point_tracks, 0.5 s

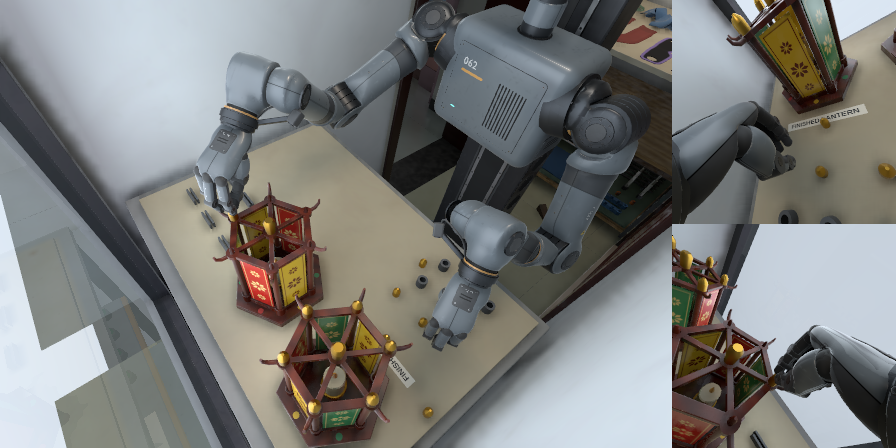R -189 -35 652, -9 73 67, -46 57 -68, 0, tips 18 42 122, 24 54 125, 6 51 123, -13 41 63. L 191 199 689, -4 60 80, 47 -69 55, 13, tips 16 -32 123, 25 -62 124, 6 -62 125, -13 -40 66. Base. Camera 748, 4 -61 -79
0: (223.0, 145.9, 0.571)
1: (234.4, 201.0, 0.658)
2: (227.1, 206.9, 0.645)
3: (0.018, 0.042, 0.122)
4: (0.024, 0.054, 0.125)
5: (0.006, 0.051, 0.123)
6: (-0.013, 0.041, 0.063)
10: (453.8, 299.6, 0.593)
11: (437.6, 319.2, 0.698)
12: (432.0, 334.1, 0.680)
13: (0.016, -0.032, 0.123)
14: (0.025, -0.062, 0.124)
15: (0.006, -0.062, 0.125)
16: (-0.013, -0.040, 0.066)
base: (0.000, 0.000, 0.000)

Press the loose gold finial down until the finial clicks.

0: (222.5, 155.7, 0.583)
1: (234.9, 207.8, 0.673)
2: (227.8, 213.8, 0.659)
3: (0.018, 0.046, 0.122)
4: (0.024, 0.050, 0.123)
5: (0.006, 0.050, 0.123)
6: (-0.013, 0.040, 0.063)
10: (452.1, 300.8, 0.594)
11: (436.3, 320.1, 0.699)
12: (430.7, 335.0, 0.681)
13: (0.017, -0.032, 0.123)
14: (0.025, -0.061, 0.124)
15: (0.006, -0.062, 0.124)
16: (-0.013, -0.040, 0.067)
